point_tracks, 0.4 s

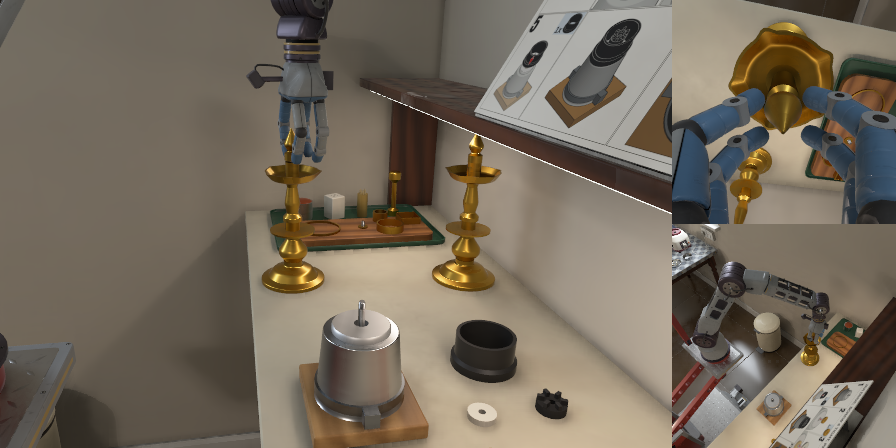R -58 -123 920, -2 94 33, -37 -32 87, 30, tips 18 -23 146, 18 23 146, -18 23 146, -18 -22 146. Base. Camera 426, 2 -94 -33
0: (301.2, 79.0, 0.880)
1: (306.1, 154.2, 0.898)
2: (297.0, 148.4, 0.941)
3: (0.018, -0.023, 0.146)
4: (0.018, 0.023, 0.146)
5: (-0.018, 0.023, 0.146)
6: (-0.018, -0.022, 0.146)
base: (0.000, 0.000, 0.000)

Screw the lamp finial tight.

0: (294.2, 78.6, 0.889)
1: (308.3, 151.2, 0.923)
2: (281.2, 149.1, 0.935)
4: (0.018, 0.023, 0.147)
6: (-0.018, -0.021, 0.146)
